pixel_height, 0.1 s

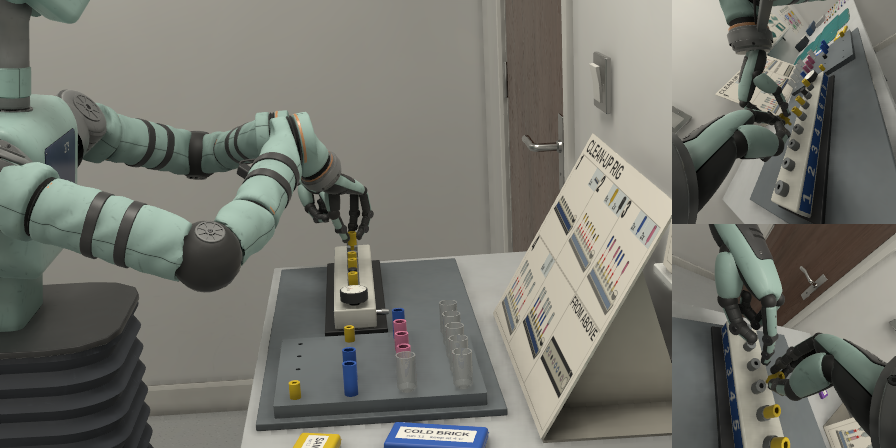R -10 471 1704, 5 100 4, 77 -7 64, 6, tips 13 29 104, 21 46 105, 6 49 105. L -50 481 1773, 17 97 -20, -62 26 74, 0, tips 28 -65 80, 24 -92 102, 5 -34 53. Base. Camera 576, -2 26 97, 100 7 0

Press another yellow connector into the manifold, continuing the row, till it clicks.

R350233104500500500494t501509497i499495498m500495498 L325229095t500499500i500500500m500499500
